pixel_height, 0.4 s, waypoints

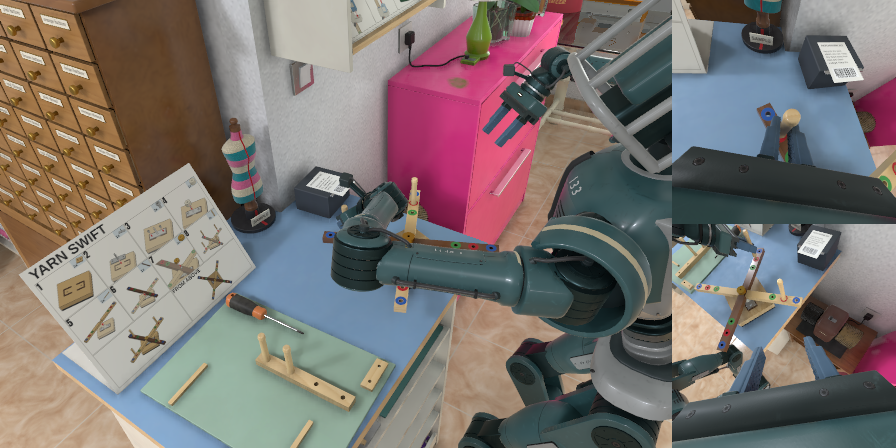R 346 671 1119, -62 77 -15, -24 0 97, 55. L -25 796 962, -45 71 55, 77 0 63, 12. Base. Camera 909, -4 64 77, 100 6 0

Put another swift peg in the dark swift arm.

R494134238 L345223106500500500488 B500500500
